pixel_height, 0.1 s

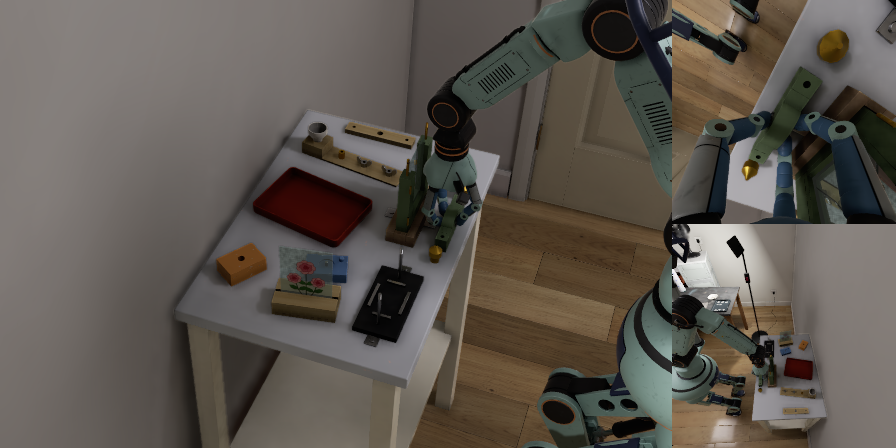R 225 1286 1421, 4 100 -2, -94 4 35, 23, tips 0 -23 146, 15 10 145, -15 10 145. Base. Camera 1315, 1 68 74, 100 -1 0

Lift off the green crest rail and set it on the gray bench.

R446215029500500500499t500499500i501500500m499501500 B500500500
